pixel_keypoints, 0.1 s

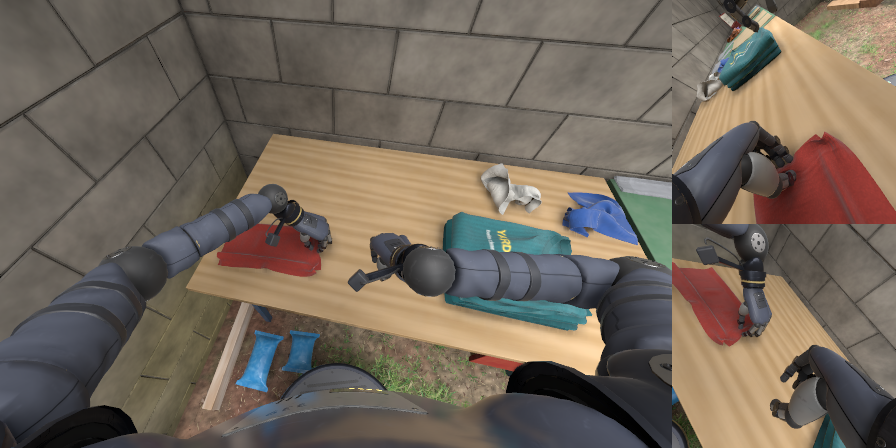R 98 100 595, 0 57 82, -23 -80 56, 16, tips 15 25 124, 15 69 125, 7 43 74, -10 40 66, -22 39 59. L -61 72 781, -4 57 82, -99 -10 2, 11, tips 15 -32 125, 21 -57 126, 4 -59 126, -13 -56 122, -28 -61 110. Base. Head -5 55. Camera 1497, 0 -57 -82

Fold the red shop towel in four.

R549522500543575497537550503t500500500i500500500m500500500r500500499l500500500 L477500502474533501481534501t500496500i500508499m500506500r500506500l500506500 B500500500 E501500
